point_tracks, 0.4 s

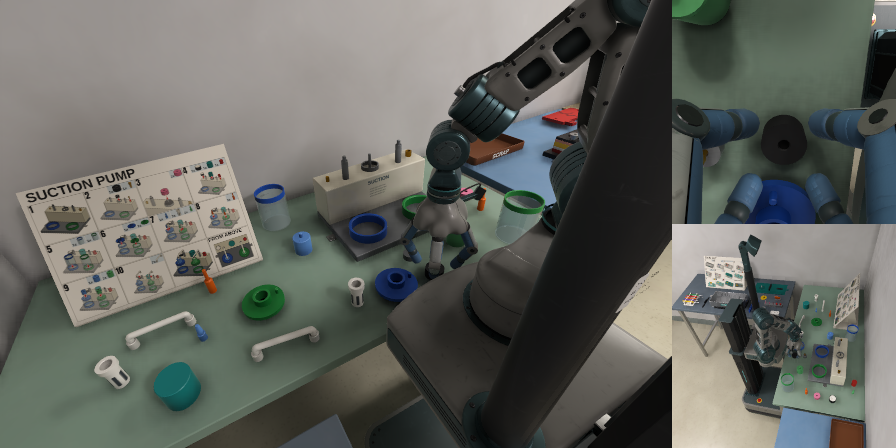R 219 77 688, 10 81 57, -33 57 -75, 60, tips 0 -39 158, 39 0 158, 0 39 158, -39 0 158. Base. Camera 534, -9 -80 -59
0: (440.0, 212.6, 0.619)
1: (436.5, 246.8, 0.718)
2: (433.2, 270.6, 0.658)
3: (0.000, -0.039, 0.158)
4: (0.039, 0.000, 0.158)
5: (0.000, 0.039, 0.158)
6: (-0.039, 0.000, 0.158)
base: (0.000, 0.000, 0.000)

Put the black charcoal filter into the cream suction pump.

0: (440.1, 214.7, 0.621)
1: (436.5, 248.5, 0.720)
2: (433.2, 272.3, 0.660)
3: (0.000, -0.040, 0.158)
